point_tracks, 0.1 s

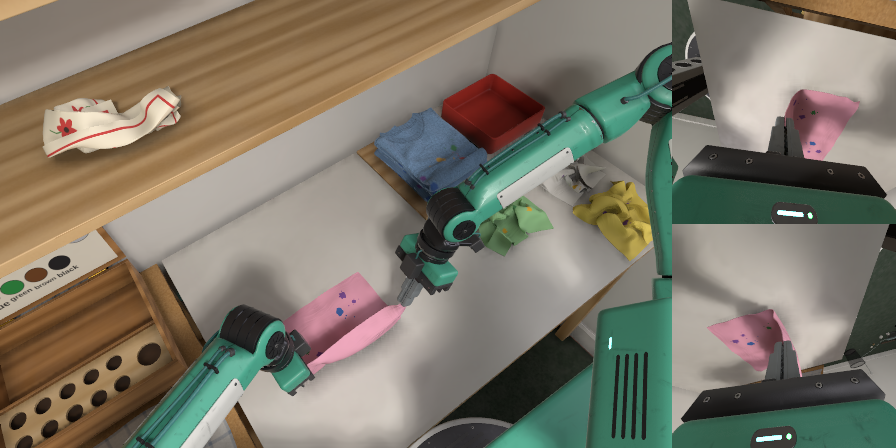R 135 143 899, -29 76 57, 49 64 -60, 1. L -62 263 828, 27 51 82, -57 -60 56, 2. Base. Camera 938, -7 -58 -81
0: (430.3, 251.9, 0.830)
1: (401.6, 293.1, 0.905)
2: (408.0, 301.2, 0.893)
10: (274.9, 351.4, 0.730)
11: (297.1, 365.7, 0.834)
12: (303.6, 375.3, 0.822)
base: (0.000, 0.000, 0.000)

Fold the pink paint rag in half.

0: (416.4, 242.6, 0.850)
1: (393.4, 286.7, 0.922)
2: (398.5, 293.7, 0.908)
10: (265.0, 339.0, 0.751)
11: (290.7, 359.4, 0.849)
12: (296.2, 367.5, 0.837)
